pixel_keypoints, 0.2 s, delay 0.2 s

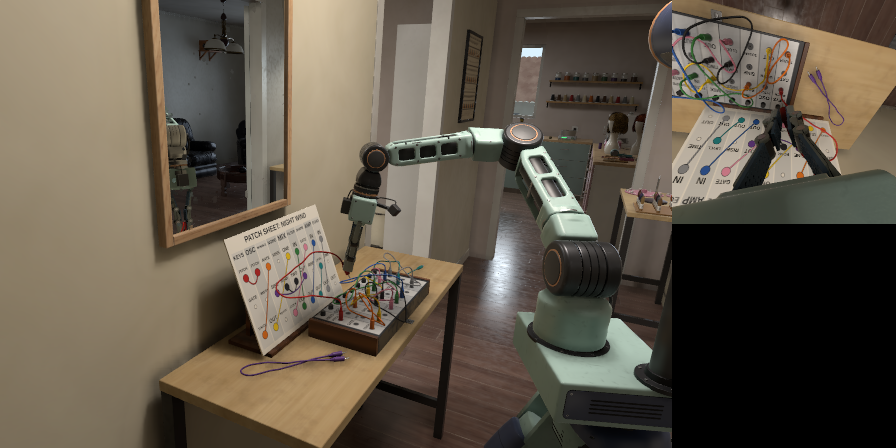R 34 100 1227, -21 94 28, -3 28 -96, 11. Base. Camera 1450, 3 -96 -28

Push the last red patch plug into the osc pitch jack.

R533501516517558518515562527 B500500500
